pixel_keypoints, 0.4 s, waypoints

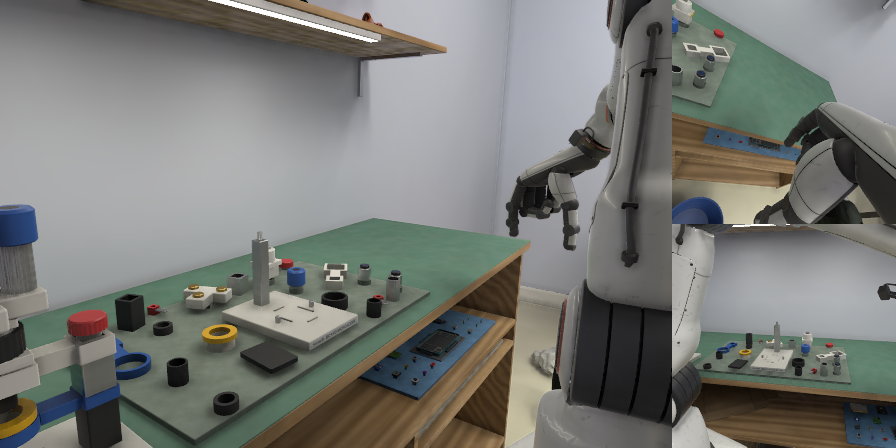R 426 21 997, -1 98 20, -52 -18 83, 76, tips 22 -3 177, 22 128 178, 8 62 106, -14 57 94, -30 55 85. Base. Camera 359, 1 -98 -21

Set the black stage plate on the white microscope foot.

R678431447685526455661515443t500520500i500487500m500500500r500500499l500499501 B500500500
